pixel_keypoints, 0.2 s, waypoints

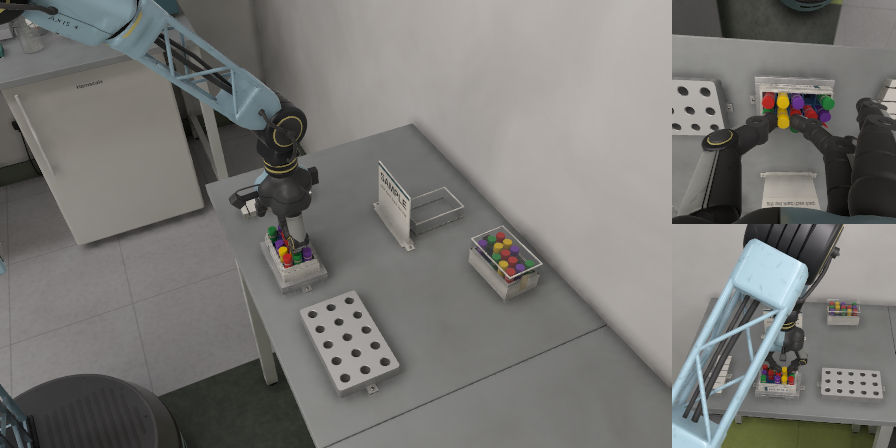R -88 26 1168, 4 71 70, -40 -64 66, 14, tips 0 -20 176, 30 102 174, 0 17 178, -30 101 175. Base. Camera 910, -5 -73 -68

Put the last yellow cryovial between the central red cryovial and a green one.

R448450500458527498451508502t500499500i500500500m500501500r500502500
